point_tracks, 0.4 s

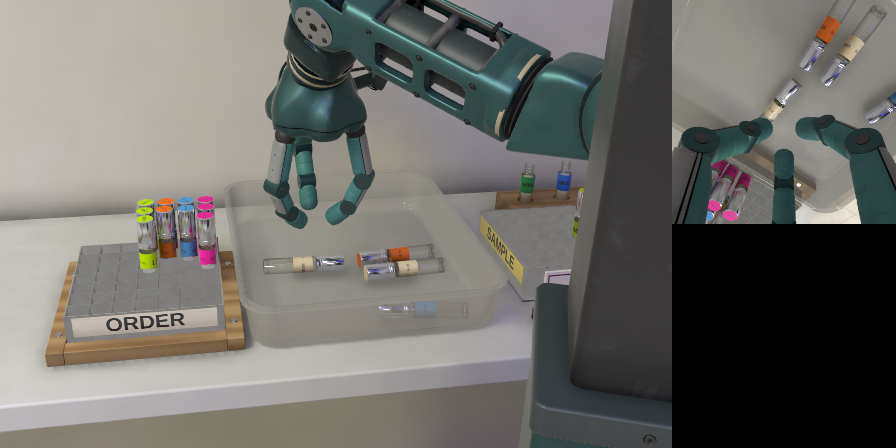R -23 -18 826, -3 86 51, 27 50 -82, 25, tips 0 -20 153, 18 10 153, -18 10 153. Base. Camera 427, 1 -90 -43
0: (314.9, 96.6, 0.764)
1: (307.7, 195.6, 0.844)
2: (318.4, 216.5, 0.807)
3: (0.000, -0.020, 0.153)
4: (0.018, 0.010, 0.153)
5: (-0.018, 0.010, 0.153)
base: (0.000, 0.000, 0.000)

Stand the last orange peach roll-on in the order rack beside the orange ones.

0: (325.9, 106.3, 0.806)
1: (347.3, 202.5, 0.879)
2: (364.0, 216.1, 0.841)
3: (0.000, -0.021, 0.153)
5: (-0.018, 0.011, 0.153)
